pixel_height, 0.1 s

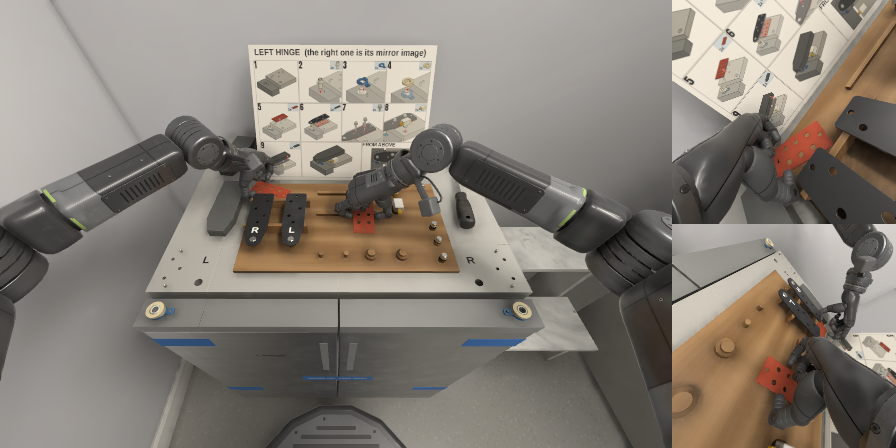R 61 451 403, 1 99 16, -100 0 3, 30, tips 16 16 107, 16 78 108, 6 44 74, -10 40 66, -21 39 60. L -186 457 507, 1 100 3, -40 3 -92, 30, tips 16 -16 107, 16 -78 108, 6 -44 74, -10 -40 66, -22 -39 60. Base. Head 0 43. Camera 465, 0 76 65, 100 0 0

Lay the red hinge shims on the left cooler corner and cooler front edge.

R362218010500500500501t500500500i499500500m500500500r500500500l500500500 L261189004500500500500t499500500i500500500m500500500r500500500l500500500 B500500500
